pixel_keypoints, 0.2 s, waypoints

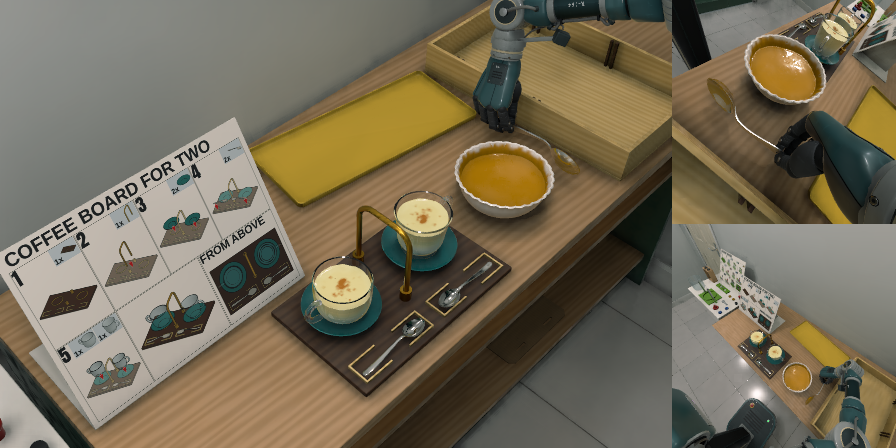R 341 -196 1628, 28 60 75, -54 75 -39, 0, tips 15 40 124, 21 53 125, 5 51 125, -12 45 119, -28 50 109. Base. Camera 1090, -1 -69 -72

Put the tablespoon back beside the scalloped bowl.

R662284500673345500668356500t500520492i499487495m500494497r501499500 B500500500
